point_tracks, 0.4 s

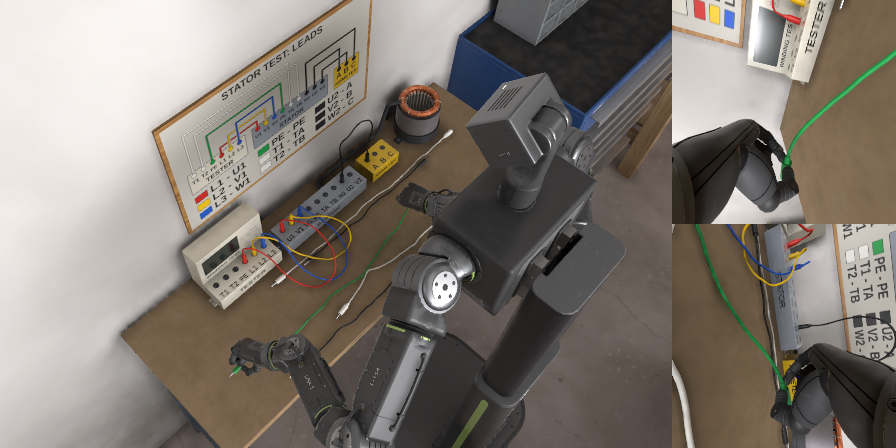R 205 -59 1778, 15 -2 99, -93 -34 13, 1, tips 14 30 90, 15 50 92, 5 37 53, -9 35 47, -18 34 43. L -224 329 1516, -50 70 51, 69 68 -25, 2, tips 15 -28 91, 15 -48 92, 6 -38 53, -9 -35 47, -18 -35 43. Base. Camera 2383, 1 -53 -85
0: (409.4, 200.3, 1.659)
1: (414.8, 202.4, 1.776)
2: (407.3, 199.8, 1.779)
3: (0.014, 0.030, 0.090)
4: (0.015, 0.050, 0.092)
5: (0.005, 0.037, 0.053)
6: (-0.009, 0.035, 0.047)
7: (-0.018, 0.034, 0.043)
10: (260.8, 334.3, 1.454)
11: (240.6, 369.7, 1.513)
12: (234.4, 362.7, 1.519)
13: (0.015, -0.028, 0.091)
14: (0.015, -0.048, 0.092)
15: (0.006, -0.038, 0.053)
16: (-0.009, -0.035, 0.047)
17: (-0.018, -0.035, 0.043)
base: (0.000, 0.000, 0.000)

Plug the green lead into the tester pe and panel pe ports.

0: (406.9, 181.5, 1.621)
1: (403.0, 194.1, 1.738)
2: (395.8, 191.5, 1.739)
3: (0.016, 0.041, 0.084)
4: (0.017, 0.039, 0.086)
6: (-0.009, 0.036, 0.047)
7: (-0.018, 0.035, 0.043)
10: (253.1, 317.2, 1.400)
11: (236.7, 346.2, 1.481)
12: (229.6, 340.7, 1.480)
13: (0.018, -0.052, 0.073)
14: (0.020, -0.027, 0.075)
16: (-0.009, -0.036, 0.047)
